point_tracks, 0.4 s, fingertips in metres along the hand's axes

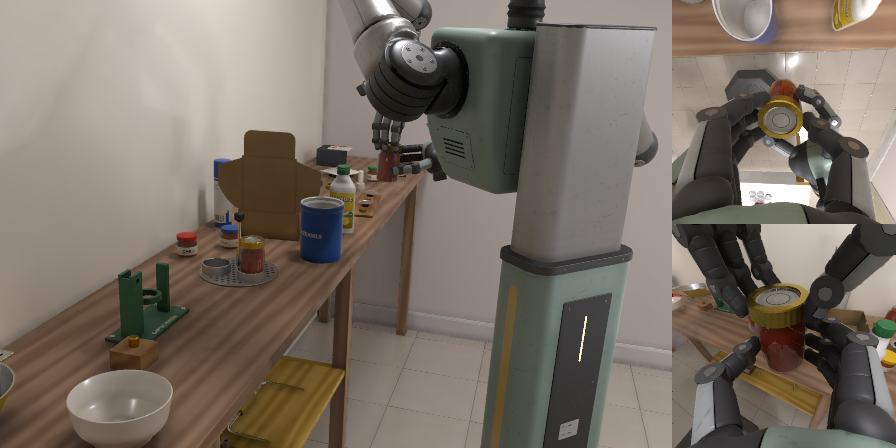R 132 -137 1711, -97 21 -13, -19 -30 93, 47, tips 0 -35 145, 23 31 146, 0 30 146, -23 30 146. L 129 -191 1696, -10 96 25, 38 -19 90, 46, tips 0 28 145, 23 -24 146, 0 -35 147, -23 -27 146. Base. Camera 590, 4 -95 -29
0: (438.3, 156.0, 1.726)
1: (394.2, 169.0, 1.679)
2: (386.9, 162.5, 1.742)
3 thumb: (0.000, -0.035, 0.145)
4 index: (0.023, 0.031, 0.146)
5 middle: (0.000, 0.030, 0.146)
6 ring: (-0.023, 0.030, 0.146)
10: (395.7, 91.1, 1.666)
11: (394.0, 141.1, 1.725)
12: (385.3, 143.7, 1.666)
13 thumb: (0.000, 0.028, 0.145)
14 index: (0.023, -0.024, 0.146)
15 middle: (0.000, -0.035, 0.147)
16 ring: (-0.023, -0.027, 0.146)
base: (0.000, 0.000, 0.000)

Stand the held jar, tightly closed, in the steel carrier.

0: (438.2, 155.7, 1.726)
1: (393.3, 168.1, 1.686)
2: (387.6, 163.1, 1.735)
3 thumb: (0.000, -0.003, 0.134)
4 index: (0.023, 0.013, 0.141)
5 middle: (0.000, 0.012, 0.141)
6 ring: (-0.023, 0.013, 0.142)
10: (397.0, 91.5, 1.661)
11: (399.7, 143.0, 1.704)
12: (380.5, 142.2, 1.683)
13 thumb: (0.000, -0.003, 0.131)
14 index: (0.023, -0.010, 0.142)
15 middle: (0.000, -0.014, 0.143)
16 ring: (-0.023, -0.010, 0.141)
